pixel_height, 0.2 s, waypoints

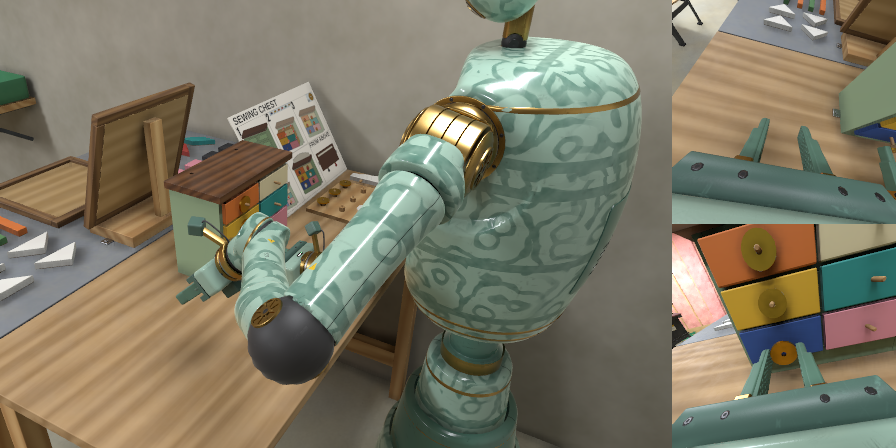R -137 650 999, -89 10 44, 44 -1 90, 34. L -224 590 785, -64 70 31, 44 0 90, 41. Base. Camera 716, 2 49 87, 100 -5 0

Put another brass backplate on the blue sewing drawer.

R257254066500500500466 L192289125 B500500500
